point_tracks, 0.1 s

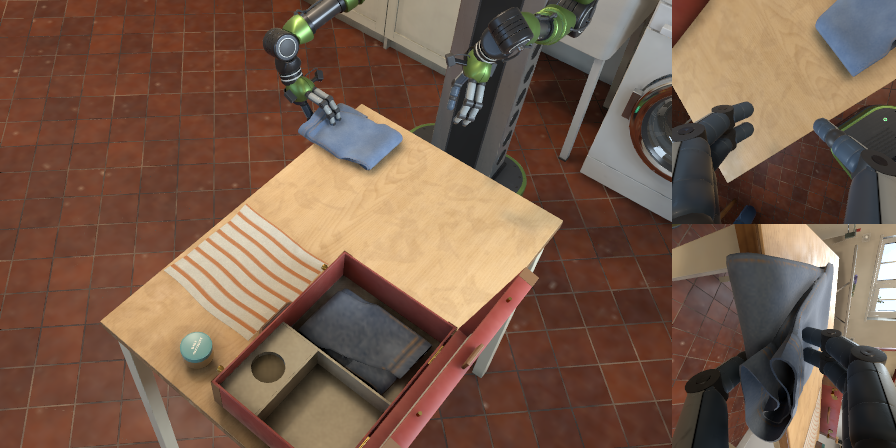R -17 -267 1873, 67 74 3, 39 -32 -86, 32, tips 0 -24 146, 12 25 147, -12 25 147. L 283 -264 1666, -33 82 48, -19 -55 81, 60, tips 0 39 146, 12 -38 147, -12 -39 147. Base. Camera 1323, 5 -62 -79
0: (297.8, 87.5, 1.870)
1: (324.8, 125.8, 1.896)
2: (332.3, 117.0, 1.851)
3: (0.000, -0.024, 0.146)
4: (0.012, 0.025, 0.147)
5: (-0.012, 0.025, 0.147)
10: (477.4, 62.8, 1.609)
11: (450.3, 103.1, 1.699)
12: (461.4, 117.5, 1.634)
13: (0.000, 0.039, 0.146)
14: (0.012, -0.038, 0.147)
15: (-0.012, -0.039, 0.147)
base: (0.000, 0.000, 0.000)

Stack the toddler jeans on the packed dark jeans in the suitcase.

0: (297.2, 87.0, 1.871)
1: (324.8, 124.5, 1.892)
2: (331.0, 117.4, 1.855)
3: (0.000, -0.018, 0.146)
4: (0.012, 0.020, 0.147)
5: (-0.012, 0.020, 0.147)
10: (477.3, 62.8, 1.609)
11: (450.3, 103.1, 1.699)
12: (461.4, 117.4, 1.634)
15: (-0.012, -0.038, 0.147)
